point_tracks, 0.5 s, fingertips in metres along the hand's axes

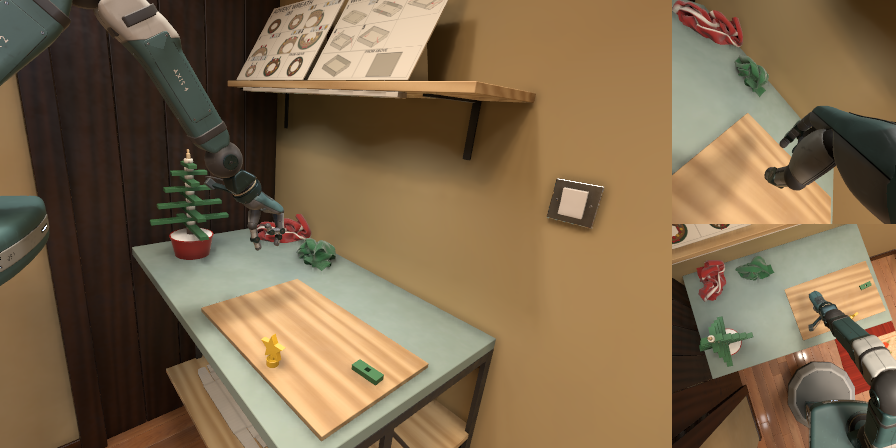R -168 45 899, -3 97 25, 72 -15 68, 23, tips 15 21 124, 15 73 126, 6 43 74. Base. Camera 520, 8 -95 -30
0: (265.8, 193.2, 0.868)
1: (259.1, 243.2, 0.884)
2: (273.8, 239.9, 0.913)
3 thumb: (0.015, 0.021, 0.124)
4 index: (0.015, 0.073, 0.126)
5 middle: (0.006, 0.043, 0.074)
base: (0.000, 0.000, 0.000)

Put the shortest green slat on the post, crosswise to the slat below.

0: (293.9, 232.2, 0.806)
1: (294.8, 287.8, 0.803)
2: (309.0, 282.3, 0.833)
3 thumb: (0.015, 0.021, 0.125)
4 index: (0.015, 0.072, 0.126)
